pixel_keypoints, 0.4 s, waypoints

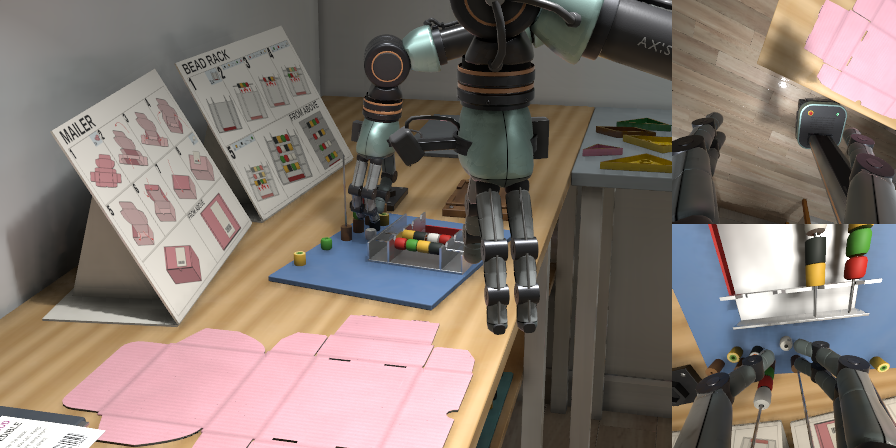R 59 -26 1758, -7 93 37, -48 29 -83, 21, tips 0 -19 145, 12 19 147, -12 19 147. L 128 44 918, 2 95 32, -8 -32 94, 126, tips 0 75 145, 12 -74 147, -12 -74 147. Base. Camera 599, -2 -95 -32

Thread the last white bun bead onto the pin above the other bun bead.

R543371502543474503530486501t500499500i500499500m500501500 L656367500 B500500500
